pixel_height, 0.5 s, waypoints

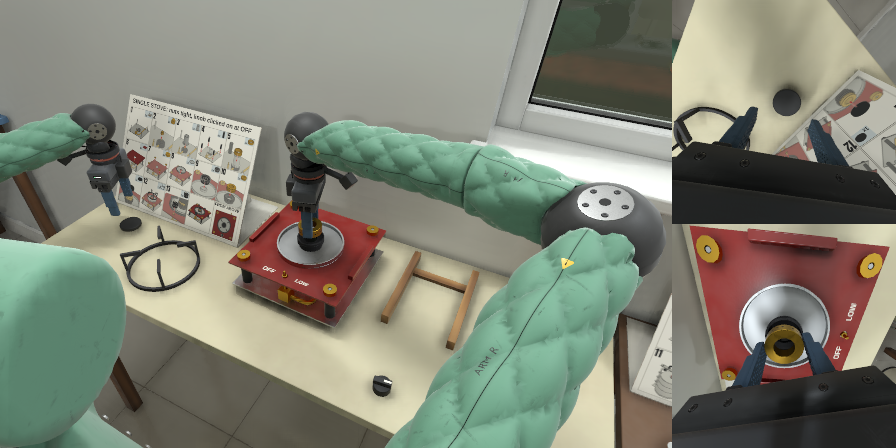R -45 584 720, 0 100 0, -16 0 -99, 51. L -527 641 871, 0 100 0, 0 0 100, 71. Base. Camera 731, 1 63 78, 100 -2 0

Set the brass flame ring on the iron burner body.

R310224143500500500494 L120200090 B500500500
